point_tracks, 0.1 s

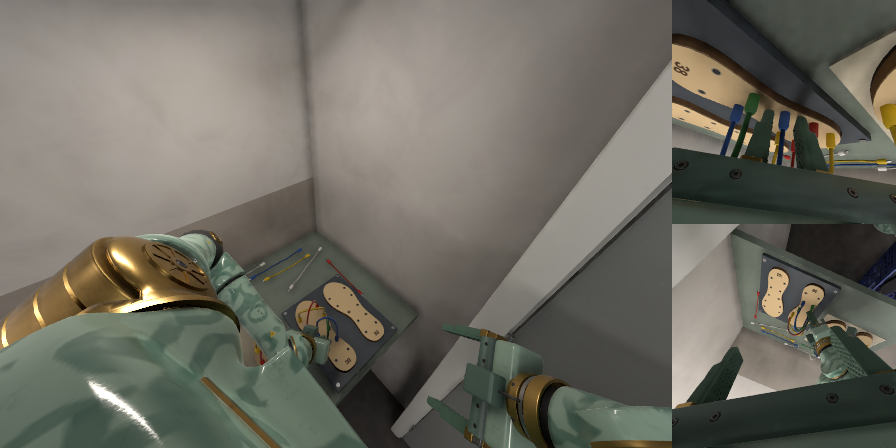R 175 226 358, -31 23 92, -37 86 -34, 100. L -55 331 651, 17 28 94, -96 -17 23, 24. Base. Head 46 39. Camera 707, 0 -78 -63
0: (526.6, 402.7, 0.248)
1: (451.5, 326.1, 0.379)
2: (436.0, 407.3, 0.338)
10: (303.2, 346.7, 0.538)
11: (308.9, 334.8, 0.656)
12: (323.1, 339.1, 0.646)
base: (0.000, 0.000, 0.000)
head: (0.799, 0.682)

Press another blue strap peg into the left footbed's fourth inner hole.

10: (303.7, 345.5, 0.542)
11: (309.3, 333.9, 0.660)
12: (323.4, 338.1, 0.650)
